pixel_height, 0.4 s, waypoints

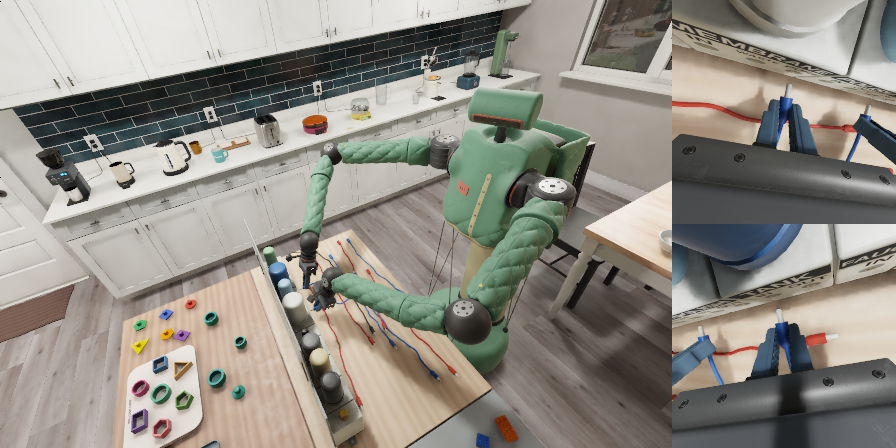R -249 1064 905, -19 90 -39, -43 28 86, 13. L -190 1064 785, -42 91 7, -43 -27 86, 13. Base. Camera 1120, -7 62 78, 99 10 0

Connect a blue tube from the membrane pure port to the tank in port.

R305285057500500500487 L316306056500500500487
